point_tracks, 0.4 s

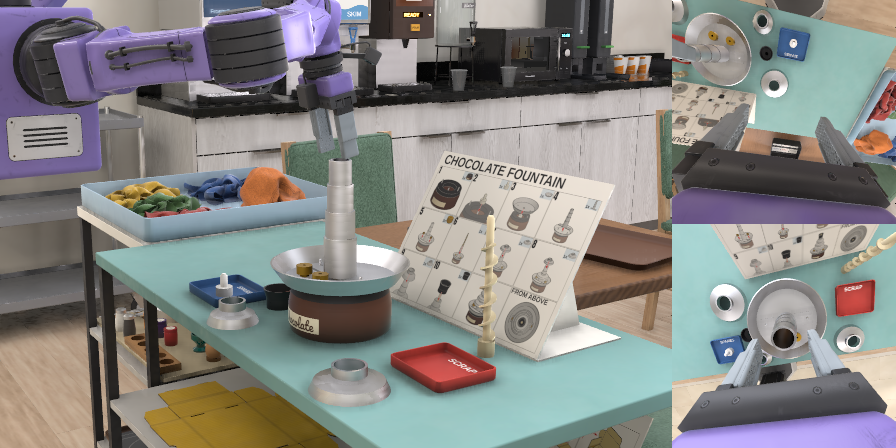R 2 -126 1522, 18 93 33, 52 20 -83, 64. L -93 -324 1718, 0 97 23, -53 -19 83, 94. Base. Camera 537, 0 -97 -23
0: (322.8, 74.1, 1.483)
1: (323.2, 142.7, 1.557)
2: (349.8, 149.3, 1.487)
10: (283.7, -19.6, 1.691)
11: (270.1, 46.4, 1.766)
12: (300.0, 48.6, 1.671)
base: (0.000, 0.000, 0.000)

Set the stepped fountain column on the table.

0: (327.6, 98.0, 1.495)
1: (327.8, 164.9, 1.570)
2: (354.4, 172.5, 1.500)
10: (283.8, -19.5, 1.691)
11: (270.2, 46.5, 1.766)
12: (300.1, 48.7, 1.671)
